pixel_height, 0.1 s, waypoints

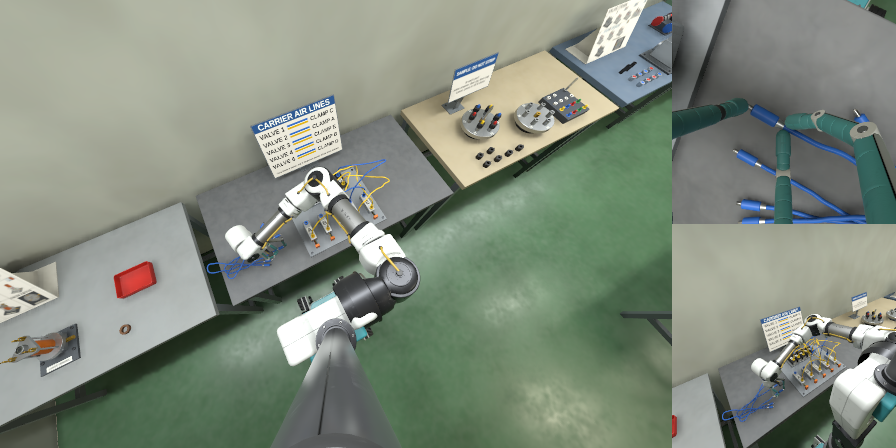R -293 1089 286, 23 97 11, -88 25 -40, 30, tips 0 -47 200, 9 3 200, -7 3 200. Base. Head -28 69. Camera 1140, 0 93 36, 100 0 0

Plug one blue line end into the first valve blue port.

R276261052499527500486t500500500i496500499m504499499 E501500
